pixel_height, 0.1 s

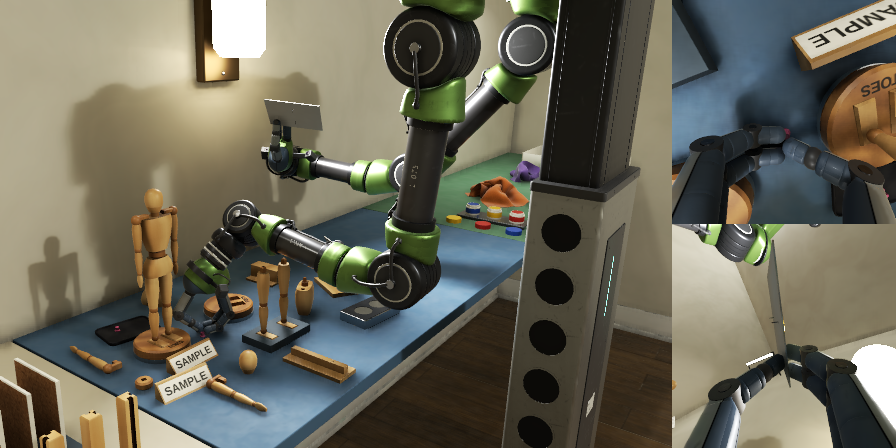R -125 209 1443, -1 -76 -65, 15 -65 75, 0, tips 0 -7 145, 12 8 146, -12 8 146. L -251 588 1164, -10 99 -6, -88 -12 -47, 0, tips 0 8 129, 12 -7 131, -12 -6 130. Base. Camera 594, 1 29 96, 100 -3 0

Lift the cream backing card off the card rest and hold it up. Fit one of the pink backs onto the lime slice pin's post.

R276122384t500503499i500496498m500494497 L201331006t500500500i500501499m500500500 B500500500
